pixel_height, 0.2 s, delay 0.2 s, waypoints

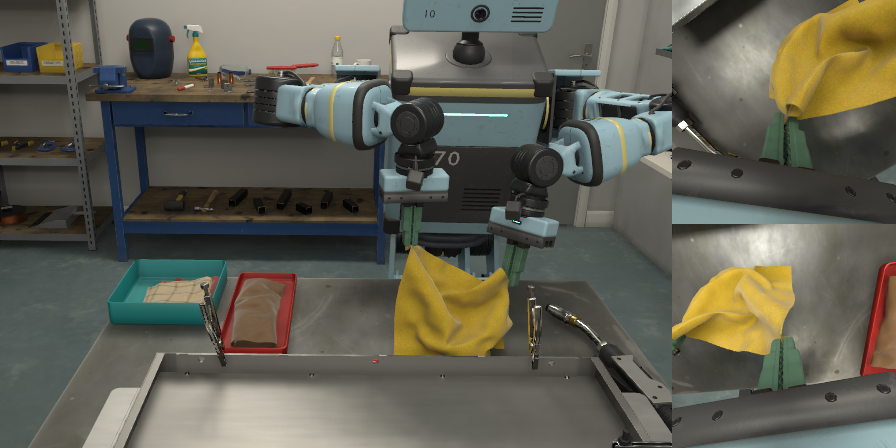R 134 455 1105, -1 100 0, -99 -1 -13, 2. L 320 534 1109, -16 97 -17, -71 1 71, 4. Base. Camera 659, 0 36 93, 100 -1 0

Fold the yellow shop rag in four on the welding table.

R406252156500500500503 L502288083500500501503 B500500500
